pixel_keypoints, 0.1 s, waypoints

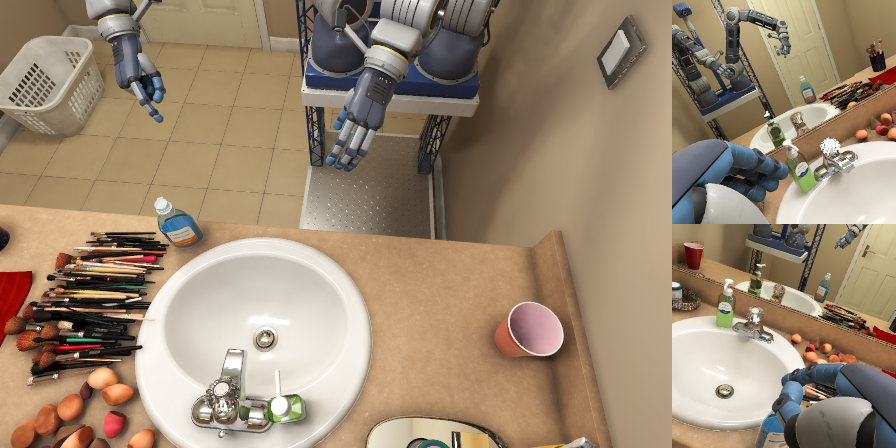R -316 -235 688, 51 49 70, -22 87 -44, 0, tips 27 65 79, 25 92 102, 5 33 54, -9 32 49. L 2 -130 574, -47 53 70, 6 -78 63, 75, tips 13 4 104, 18 -83 106, 3 -83 105, -10 -83 102. Camera 778, 0 -48 -87

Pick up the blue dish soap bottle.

R268271567333331532329342534t501501500i500501500m500500500r500500500 L495340598450385552447440562t500500500i500501500m500500500r500500500
